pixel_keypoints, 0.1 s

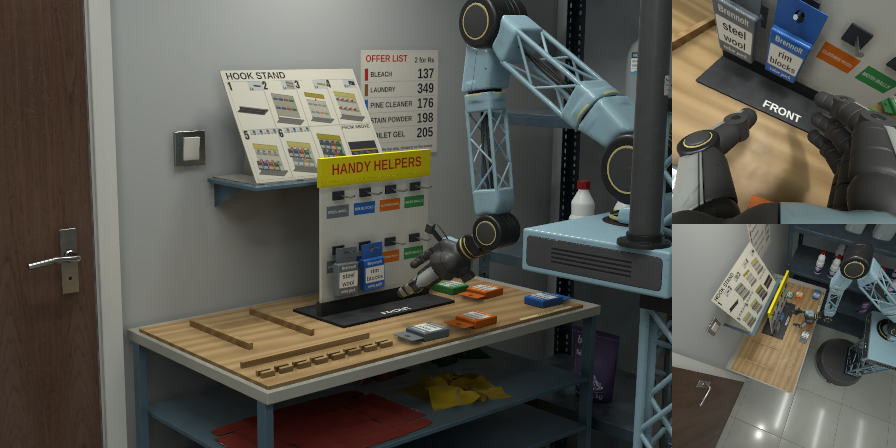R 193 139 2402, -61 44 66, 53 -40 75, 74, tips 0 -50 176, 30 48 178, 0 48 178, -30 48 178. Base. Camera 658, 0 -98 -17

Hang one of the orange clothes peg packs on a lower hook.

R623543502589603495599571500t500500500m500500500r500500500 B500500500
